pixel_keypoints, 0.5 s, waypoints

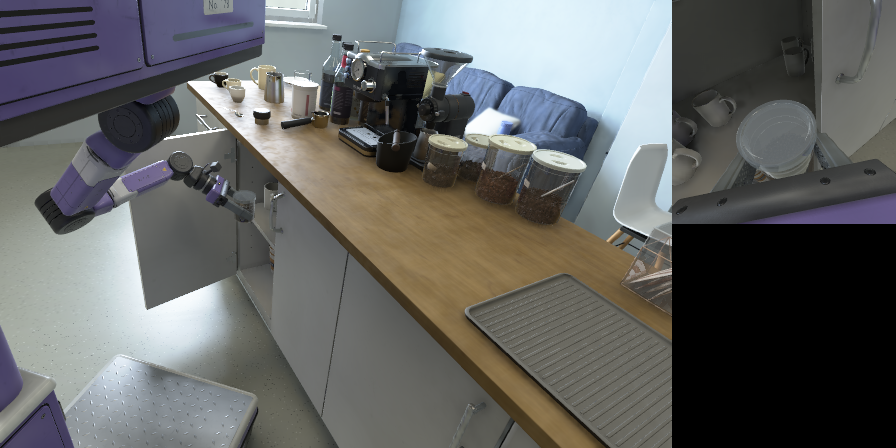R -291 -47 1401, 76 50 40, 10 53 -84, 67. Camera 1356, 12 -85 -51

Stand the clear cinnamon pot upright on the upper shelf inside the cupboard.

R423468564450485561452501571
